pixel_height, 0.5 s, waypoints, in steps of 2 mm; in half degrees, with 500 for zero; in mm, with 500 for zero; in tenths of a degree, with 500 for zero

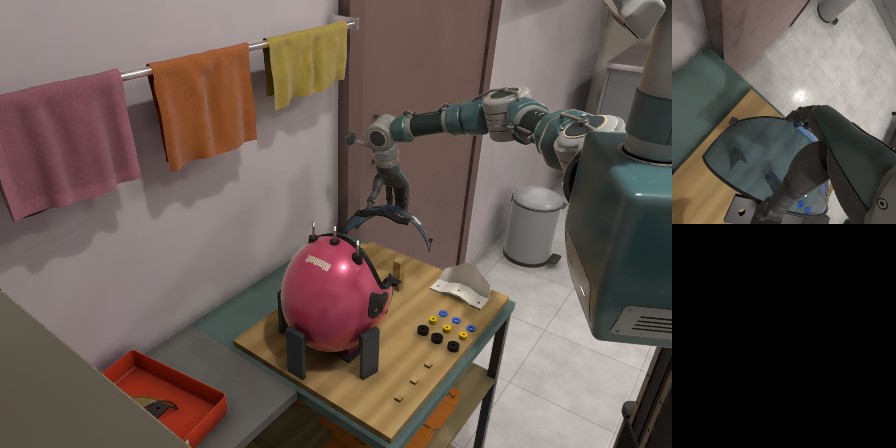R 122 691 1277, -19 88 -43, 52 47 72, 96, tips 16 -22 118, 21 112 121, 4 112 122, -13 117 116, -28 105 102. Base. Camera 1639, 0 50 87, 100 0 0

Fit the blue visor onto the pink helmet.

R378196518499519501500t497507502i500493502m500496501r501495502l500500500 B500500500
